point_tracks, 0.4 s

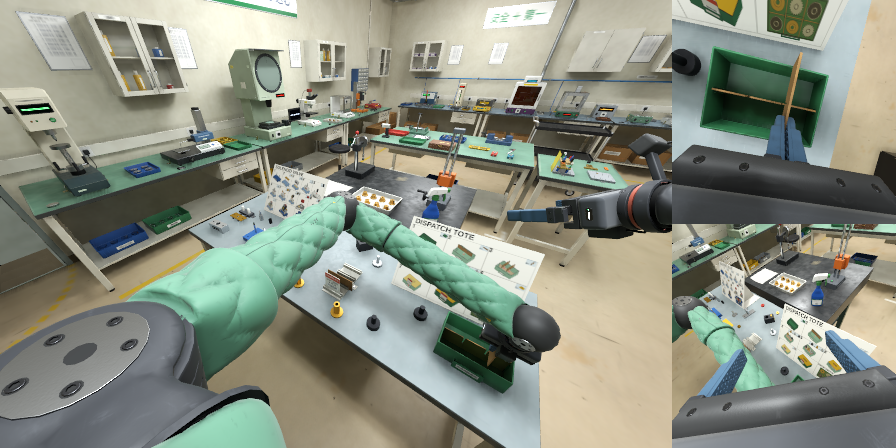R 400 -27 438, -19 -3 98, 97 -18 18, 110. L 441 344 619, 19 62 76, 81 34 -48, 2. Base. Camera 758, -1 -82 -57
0: (630.4, 206.3, 0.320)
1: (512.0, 214.9, 0.427)
2: (565.3, 203.7, 0.450)
10: (512.2, 336.9, 0.528)
11: (499.2, 349.8, 0.614)
12: (490.0, 345.0, 0.625)
base: (0.000, 0.000, 0.000)

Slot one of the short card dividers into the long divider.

0: (630.5, 206.4, 0.320)
1: (512.1, 215.0, 0.426)
2: (565.4, 203.6, 0.450)
10: (510.8, 338.1, 0.530)
11: (497.7, 350.6, 0.616)
12: (489.3, 346.2, 0.625)
